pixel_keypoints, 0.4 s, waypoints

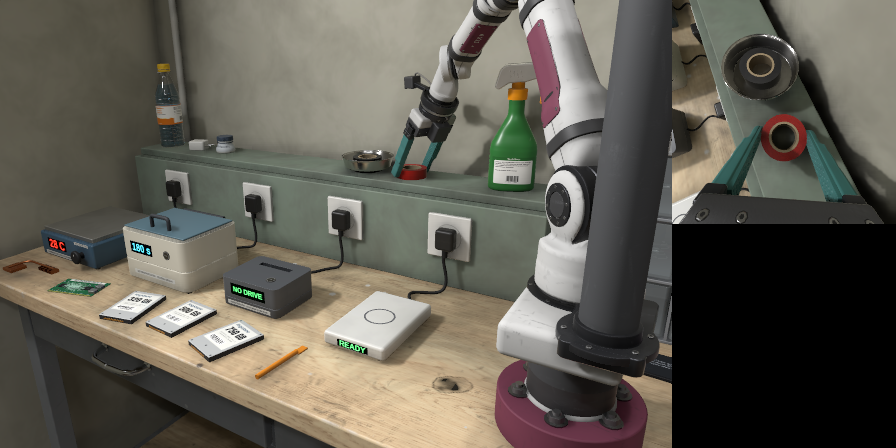R 154 -114 1128, -22 68 70, 88 -17 44, 61. Camera 470, -3 -94 -33

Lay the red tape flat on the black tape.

R594332495560407498588401493
